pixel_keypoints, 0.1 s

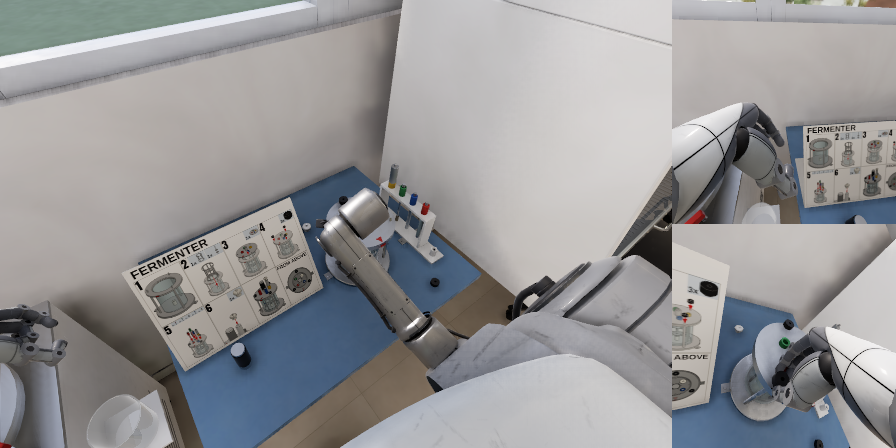R 42 36 840, -2 68 74, 6 -74 67, 19, tips 16 34 134, 25 69 135, 6 68 135, -11 46 61. L -439 174 508, 39 24 89, 72 52 -46, 18, tips 16 -27 122, 18 -75 123, 7 -47 80, -11 -43 71. Base. Head -34 48. Camera 1618, 0 -67 -74

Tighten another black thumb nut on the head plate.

R517470498513523507516515492t500509497i500495498m500496498r500501500 L126671500228673502221651498t500500500i500500500m500500500r500499500 B500500500 E500500
